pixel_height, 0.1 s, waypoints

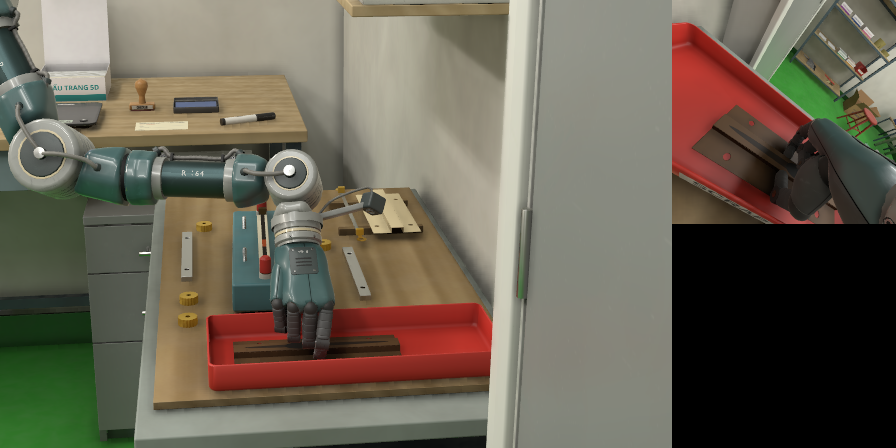R -23 610 1278, 0 100 -1, 14 -1 -99, 8, tips 17 30 107, 18 62 108, 6 45 62, -10 43 56, -22 41 51. Base. Camera 623, 0 32 95, 100 0 0

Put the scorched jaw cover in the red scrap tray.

R315353014500499500503t500498500i500503500m500499501r500500500l501499501 B500500500
